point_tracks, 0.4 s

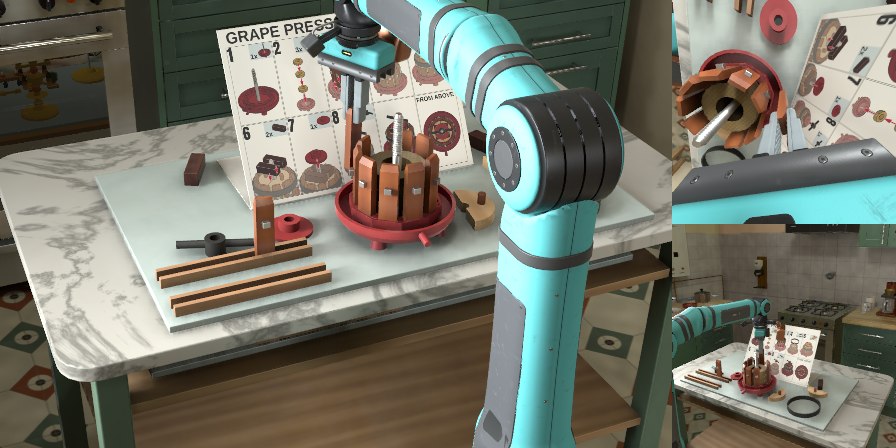R 28 -171 1721, -2 85 53, -79 -34 51, 10. Camera 914, 1 -86 -52
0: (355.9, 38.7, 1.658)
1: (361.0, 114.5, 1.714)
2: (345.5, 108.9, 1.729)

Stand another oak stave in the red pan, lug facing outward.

0: (370.8, 40.9, 1.662)
1: (372.7, 116.3, 1.718)
2: (365.3, 111.4, 1.732)
